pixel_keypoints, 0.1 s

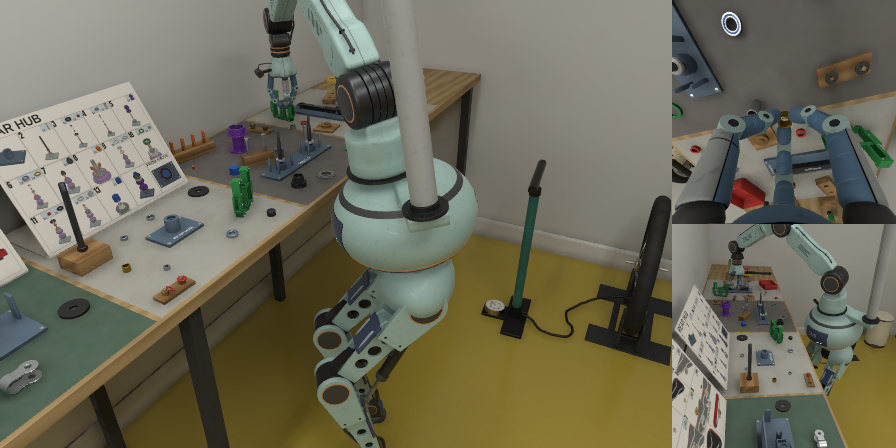R -161 -383 1708, 4 86 50, -26 -48 84, 11, tips 0 -13 146, 12 7 146, -12 7 146. Base. Camera 1428, -4 -86 -50

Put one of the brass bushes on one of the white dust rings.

R449249471453310475452307469t500509496i489494494m511494494 B500500500
